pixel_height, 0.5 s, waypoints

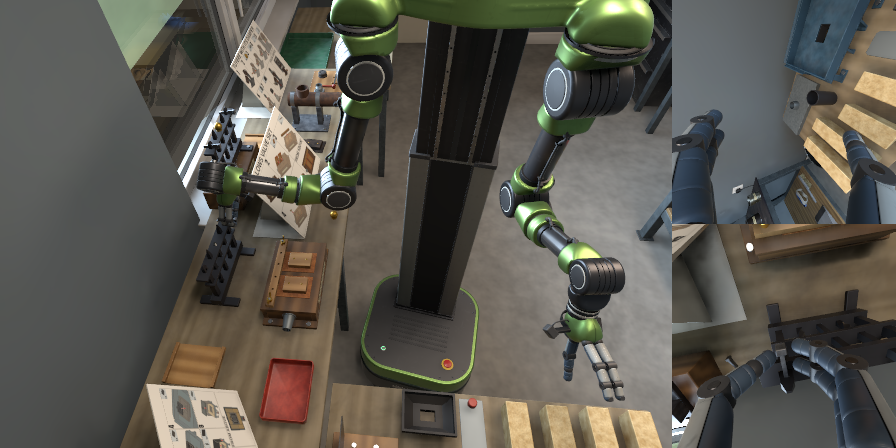R -392 1023 894, -9 99 -8, -19 -10 -98, 17, tips 0 -18 146, 12 17 147, -12 17 146. L 471 939 324, 4 56 -83, -11 83 55, 126, tips 0 75 145, 12 -74 147, -12 -74 147. Base. Camera 1214, -5 77 64, 100 6 0

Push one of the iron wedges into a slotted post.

R245216189500500500501t500499500i500500500m500500500 L588382275500500500500i500500500m500500500 B500500500
